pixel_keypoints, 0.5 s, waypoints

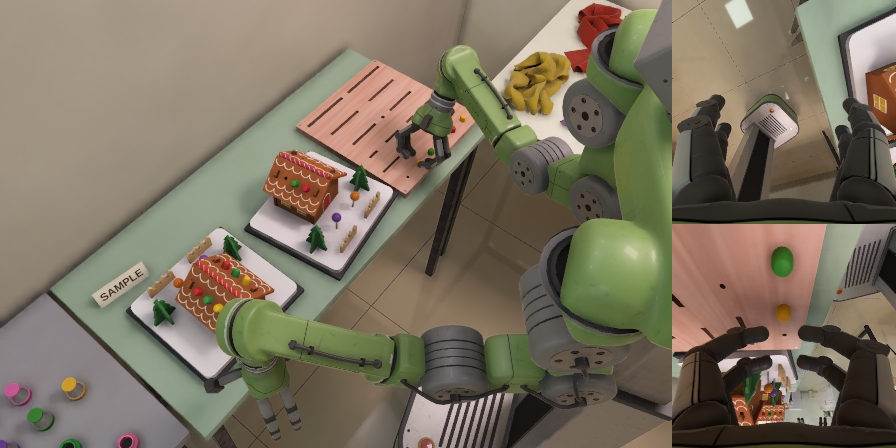R 195 -152 1397, -30 80 53, 77 53 -35, 28, tips 18 -22 131, 18 22 131, -18 22 130, -18 -21 131. L -114 282 974, 0 56 83, -43 -75 51, 126, tips 18 74 147, 18 -74 147, -18 -74 147, -18 74 147. Base. Camera 1100, 0 -56 -83

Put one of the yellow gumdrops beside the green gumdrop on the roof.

R596352514572411512583420516t500507499i500490500m500490500r500509500 L426706500418689500449803500 B500500500
